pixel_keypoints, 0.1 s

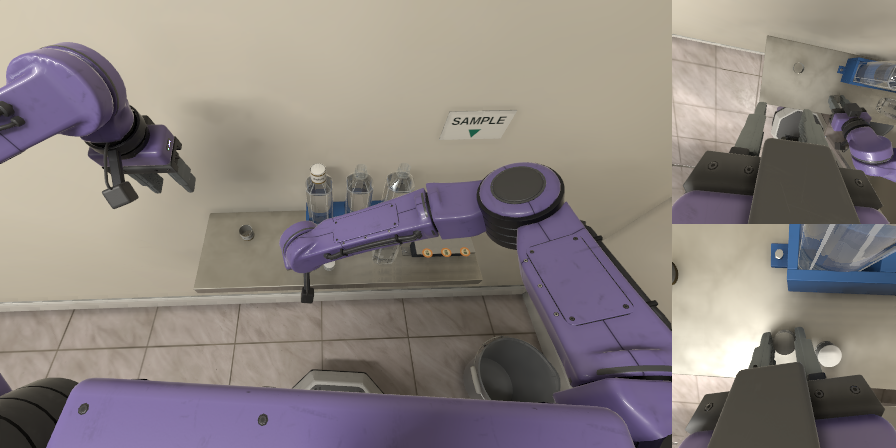R -73 84 751, -9 20 97, 97 -22 13, 29. L -275 -70 515, 0 34 94, 100 -3 2, 44. Base. Head 3 59. Camera 704, 0 -52 -85

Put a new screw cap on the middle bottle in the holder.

R471527441465539452473535448 L292374500 B500500500 E500500
